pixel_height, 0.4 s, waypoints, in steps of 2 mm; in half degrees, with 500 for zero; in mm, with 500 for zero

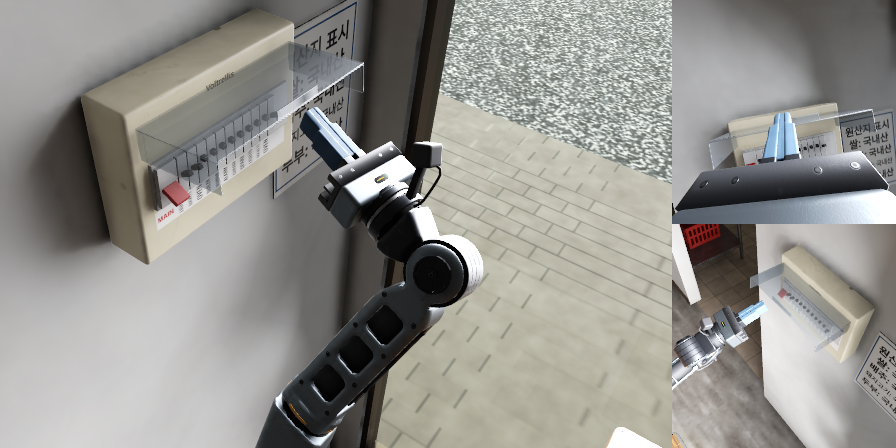R 1 445 672, -65 -34 68, 73 0 69, 0. Camera 2133, 4 66 75, 100 -6 0

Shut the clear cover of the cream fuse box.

R307078860500500500500
